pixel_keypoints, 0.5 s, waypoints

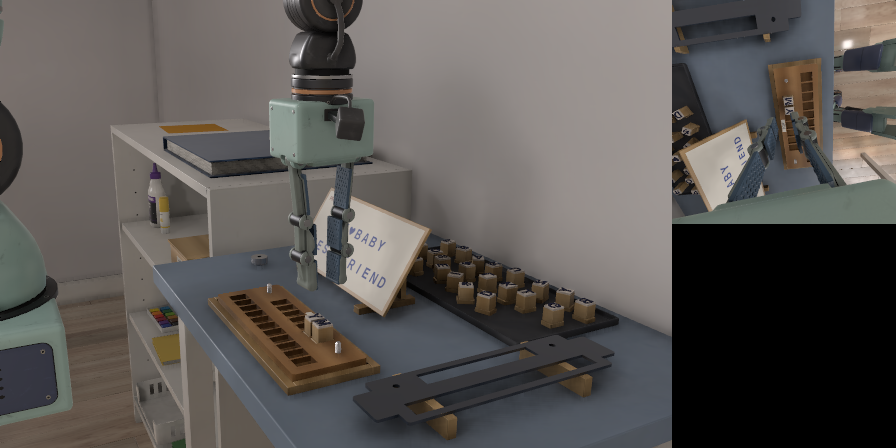R -15 47 749, -1 96 26, -82 15 -56, 25. Base. Camera 333, 0 -96 -26

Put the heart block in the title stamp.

R552315574556462578542474562 B500500500
